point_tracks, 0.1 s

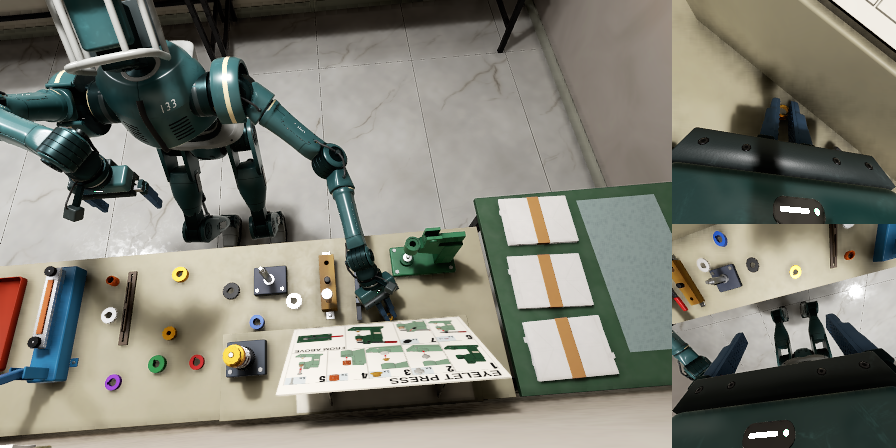R -451 -43 848, 5 39 92, -100 7 2, 110. L 155 265 1121, 43 82 37, -83 52 -18, 13. Base. Camera 1159, -5 -39 -92
0: (95.8, 175.7, 0.738)
1: (158.7, 201.3, 0.847)
2: (100.3, 205.5, 0.849)
10: (372.1, 282.7, 1.076)
11: (383.9, 317.5, 1.118)
12: (393.0, 311.2, 1.124)
base: (0.000, 0.000, 0.000)

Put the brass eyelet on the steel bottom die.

10: (372.5, 281.4, 1.066)
11: (384.9, 316.2, 1.109)
12: (393.0, 310.5, 1.114)
